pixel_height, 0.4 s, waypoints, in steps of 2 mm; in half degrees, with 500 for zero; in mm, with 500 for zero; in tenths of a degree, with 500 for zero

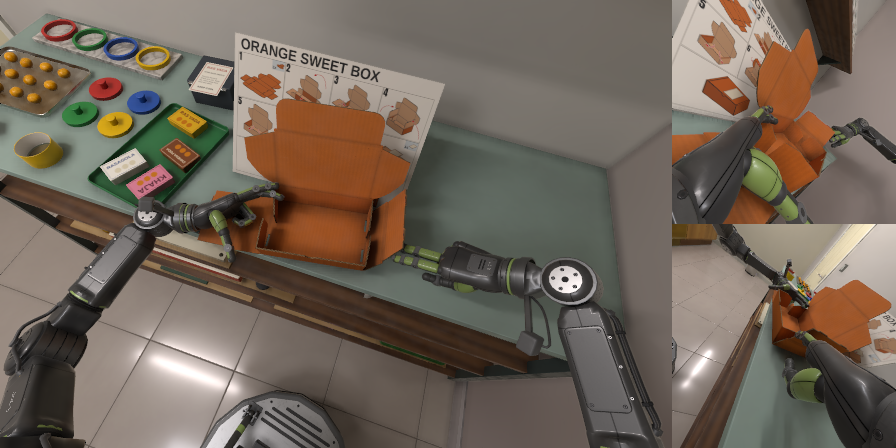R 235 586 183, -14 99 9, -87 -16 47, 56, tips 24 76 101, 27 143 97, -1 150 106, -9 38 59, -21 38 54. L -126 600 295, 83 12 -54, -55 19 -81, 96, tips 17 31 114, 29 -144 96, 21 -130 117, -10 -37 59, -21 -38 54. Base. Camera 1510, 6 89 46, 100 -6 0

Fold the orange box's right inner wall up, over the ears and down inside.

R426289465499502498502t500499500i500502499m515502496r500500500l500500500 L258230451495500502500t500500500i498501501m488505505r500500500l501500500 B500500500
